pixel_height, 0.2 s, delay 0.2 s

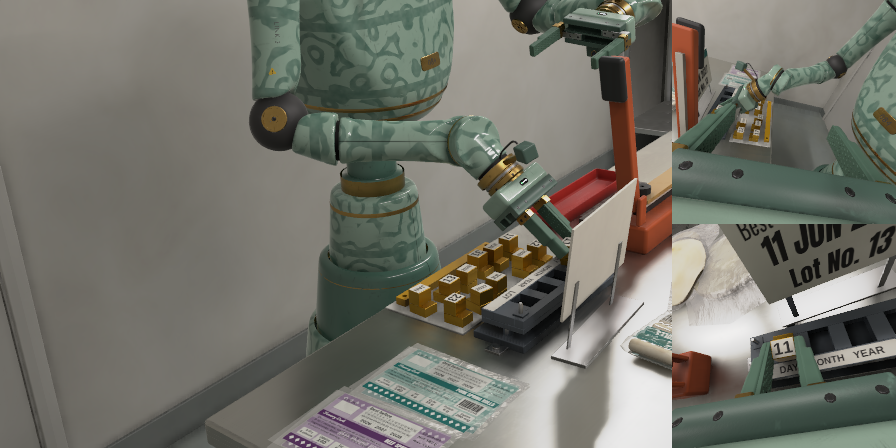R 291 546 1186, 61 67 -43, -67 13 -74, 25. L 355 330 1462, -73 25 -63, -66 -7 74, 110. Base. Camera 617, -3 38 92, 100 8 0

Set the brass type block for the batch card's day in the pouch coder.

R567247062498501515475 L565053287 B500500500
